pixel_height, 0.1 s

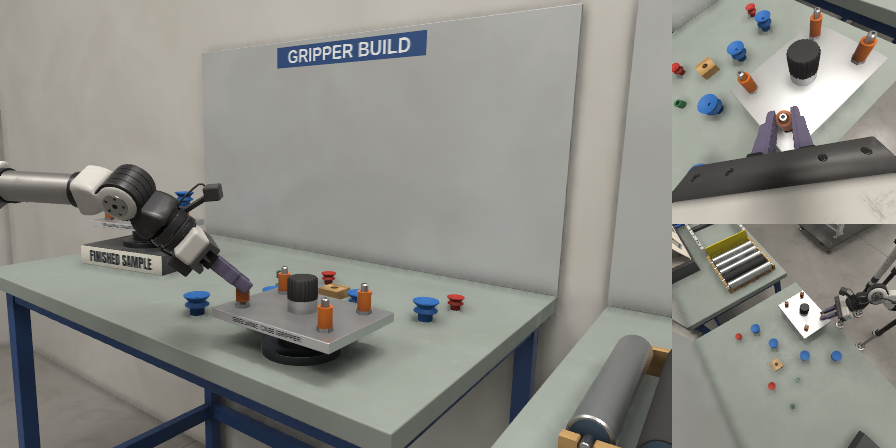R -148 229 823, 70 67 25, 33 0 -94, 19. Base. Camera 335, 0 16 99, 100 -2 0

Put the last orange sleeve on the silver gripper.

R241284101500500500517 B500500500
